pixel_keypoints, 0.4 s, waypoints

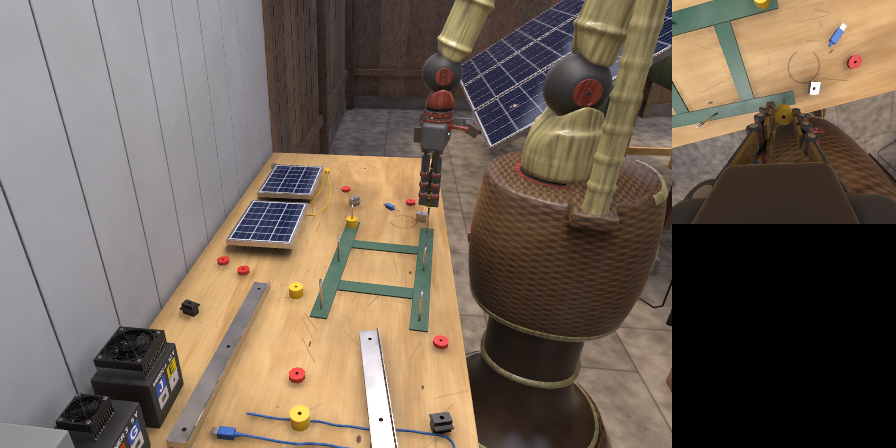R 222 -69 1130, 1 88 47, 36 -44 82, 26. Base. Camera 584, -1 -88 -47

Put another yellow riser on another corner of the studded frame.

R597386502591463506595454499 B500500500
